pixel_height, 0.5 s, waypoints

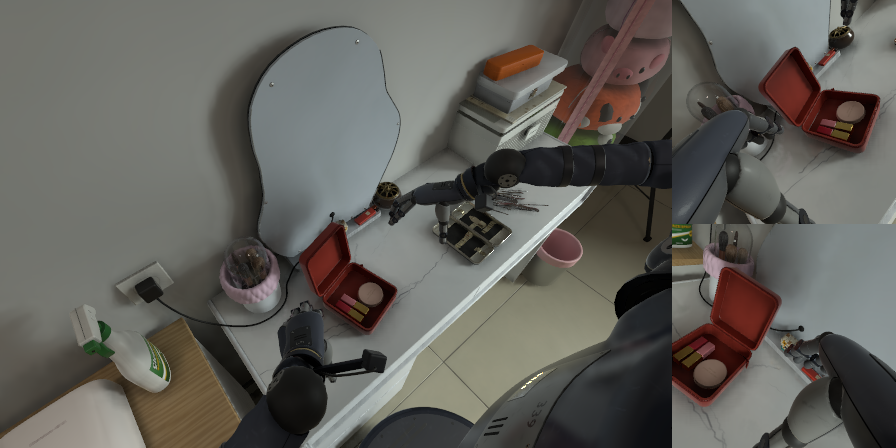R 163 642 477, -19 96 -20, -90 -9 43, 96, tips 15 -12 123, 21 106 124, 4 107 125, -13 107 122, -28 103 103. L -42 641 224, 16 98 13, 25 9 -96, 96, tips 15 12 123, 21 -104 125, 4 -107 125, -12 -107 121, -28 -103 103. Camera 810, -2 79 61, 100 3 0

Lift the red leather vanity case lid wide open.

done
